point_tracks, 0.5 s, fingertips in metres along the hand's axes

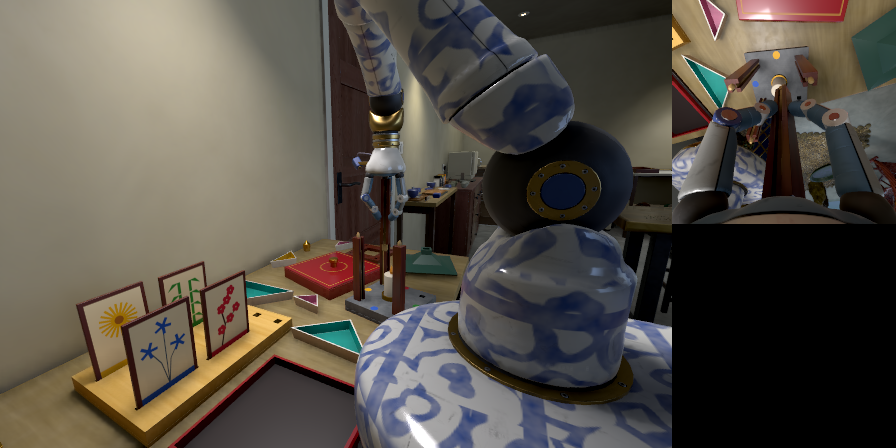R 115 -25 698, 3 97 23, 98 -7 19, 18, tips 0 -17 147, 13 7 147, -16 9 147. Base. Camera 364, -3 -97 -23
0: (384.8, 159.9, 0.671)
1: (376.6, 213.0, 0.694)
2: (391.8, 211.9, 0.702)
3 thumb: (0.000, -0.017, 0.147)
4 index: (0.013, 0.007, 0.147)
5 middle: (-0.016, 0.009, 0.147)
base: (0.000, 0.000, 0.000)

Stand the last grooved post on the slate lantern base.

0: (422.7, 189.6, 0.660)
1: (415.9, 241.7, 0.689)
2: (426.2, 241.9, 0.685)
3 thumb: (0.000, -0.008, 0.143)
4 index: (0.003, 0.002, 0.142)
5 middle: (-0.006, 0.000, 0.141)
